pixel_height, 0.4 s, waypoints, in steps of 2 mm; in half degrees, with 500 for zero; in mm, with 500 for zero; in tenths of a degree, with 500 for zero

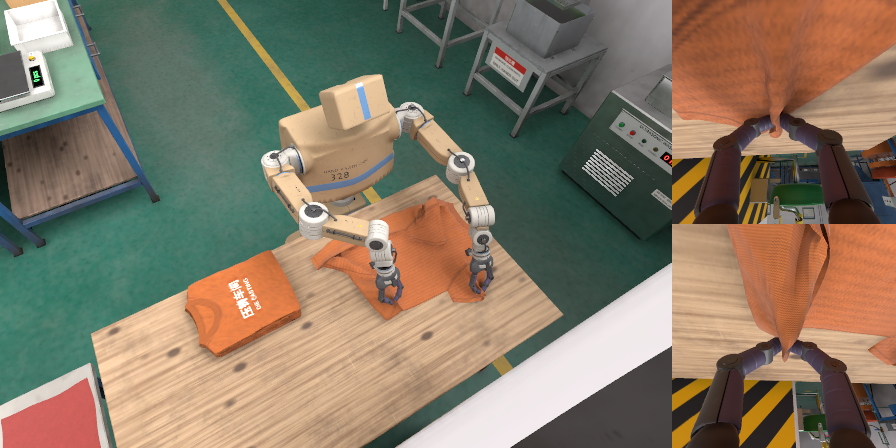R 211 1302 548, 25 92 -31, 83 -3 56, 0, tips 0 -8 144, 0 9 145. L 557 1362 619, 21 86 -47, 91 0 41, 1, tips 0 1 144, 0 -16 145. Base. Camera 2178, 1 83 55, 100 -1 0

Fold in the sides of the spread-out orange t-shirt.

R384302445501504504499t500528481i500459468 L482288408500500500499t500471479i500543472 B500500500
